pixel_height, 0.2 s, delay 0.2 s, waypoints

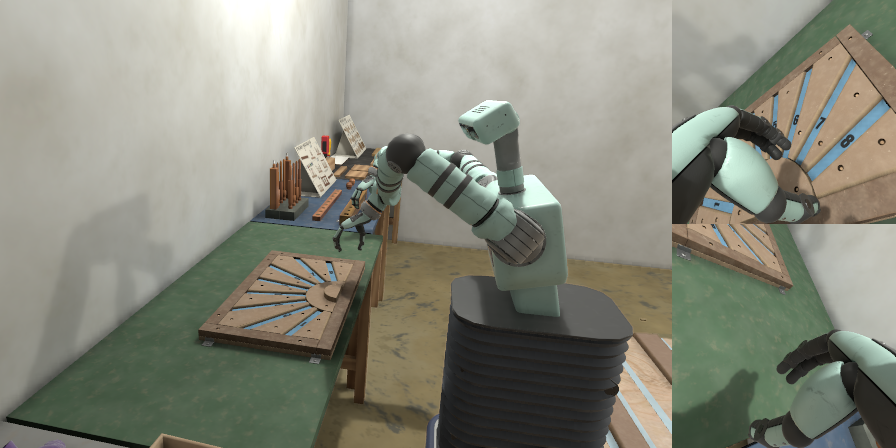R 128 515 1752, 0 100 0, -88 0 -48, 49, tips 12 9 104, 18 71 105, 3 70 105. L 60 519 1316, -1 100 -1, 99 1 13, 49, tips 13 -9 104, 18 -71 105, 3 -70 105. Base. Camera 638, 1 32 95, 100 -4 0

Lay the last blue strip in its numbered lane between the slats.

R363204123501500500501t500501500i500500500m500500500 L350245122500500499501t500500500i500500500m500500500 B500499500
